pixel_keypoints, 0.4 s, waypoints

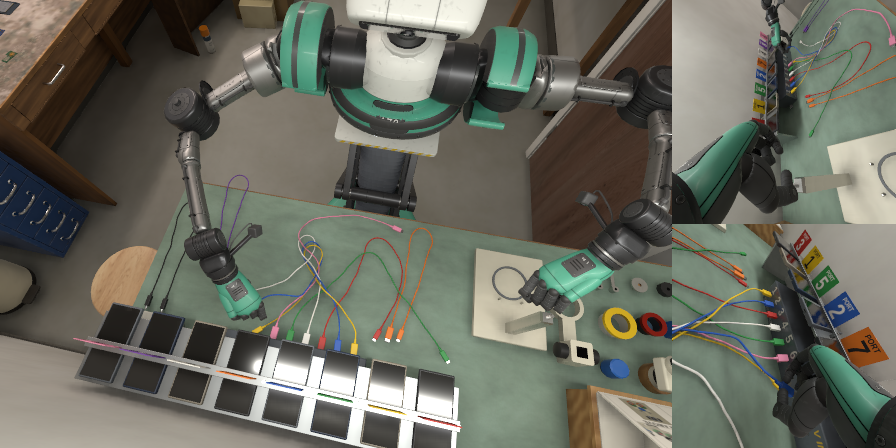R -200 202 830, -6 49 87, 62 70 -35, 2, tips 18 34 106, 18 57 108, 7 44 64, -10 41 58, -21 41 52. L 410 149 675, 9 71 70, 97 -21 9, 14, tips 17 -27 106, 17 -67 108, 7 -44 74, -10 -40 66, -21 -39 60. Base. Camera 909, 0 -42 -91

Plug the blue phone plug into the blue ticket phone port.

R427592430432617435437622440t501511494i502490494m500501498r500501499l500500500 L727553500713607501695614500t500500500i500500500m500500500r501500500l500500499 B500500500
